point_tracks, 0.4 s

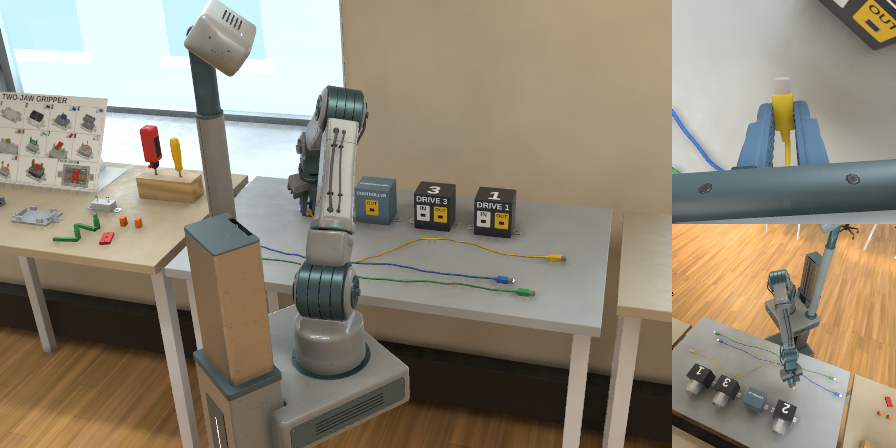R -77 -41 2218, -10 71 70, 90 -24 37, 15. Base. Camera 1917, -5 -89 -46
0: (310.0, 175.0, 2.134)
1: (300.9, 209.6, 2.211)
2: (312.5, 206.6, 2.224)
base: (0.000, 0.000, 0.000)

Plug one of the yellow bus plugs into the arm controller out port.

0: (338.1, 177.8, 2.111)
1: (336.7, 210.7, 2.197)
2: (344.1, 210.3, 2.196)
base: (0.000, 0.000, 0.001)
